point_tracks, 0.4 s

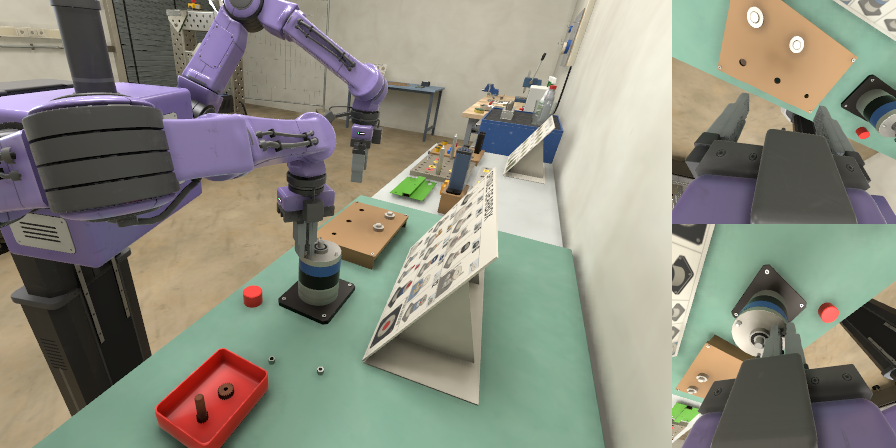R -61 46 673, -7 89 46, -90 14 -41, 9. L 60 -139 904, -7 88 46, -17 45 -88, 94. Base. Camera 488, 7 -88 -46
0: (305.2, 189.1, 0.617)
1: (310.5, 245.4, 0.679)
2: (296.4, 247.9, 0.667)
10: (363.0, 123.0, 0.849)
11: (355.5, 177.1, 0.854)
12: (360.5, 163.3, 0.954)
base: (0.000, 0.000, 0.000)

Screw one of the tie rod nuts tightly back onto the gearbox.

0: (305.4, 189.2, 0.618)
1: (308.7, 246.4, 0.675)
2: (298.5, 247.0, 0.670)
10: (363.1, 123.0, 0.849)
11: (355.6, 177.0, 0.854)
12: (360.6, 163.3, 0.954)
